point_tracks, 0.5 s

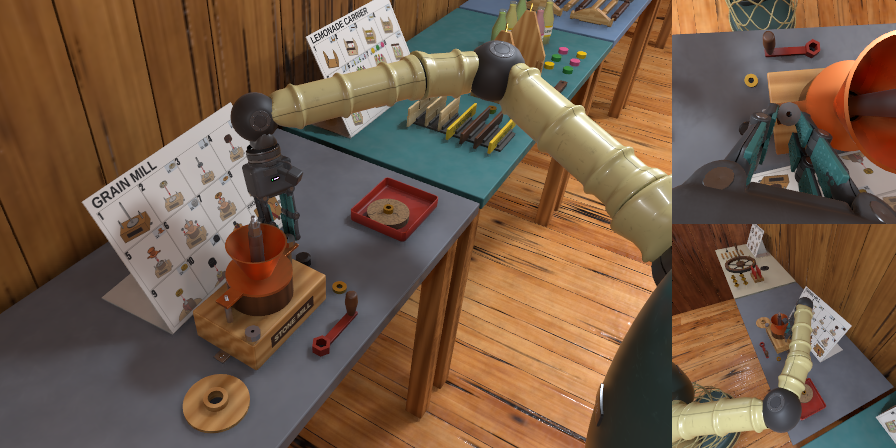R -105 15 1180, 17 90 40, -84 35 -42, 25. Base. Camera 903, 0 -77 -63
0: (267.6, 173.5, 1.132)
1: (291.2, 226.8, 1.189)
2: (270.8, 235.0, 1.170)
base: (0.000, 0.000, 0.000)

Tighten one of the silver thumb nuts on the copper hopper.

0: (284.9, 170.7, 1.137)
1: (292.5, 229.8, 1.181)
2: (282.1, 229.9, 1.181)
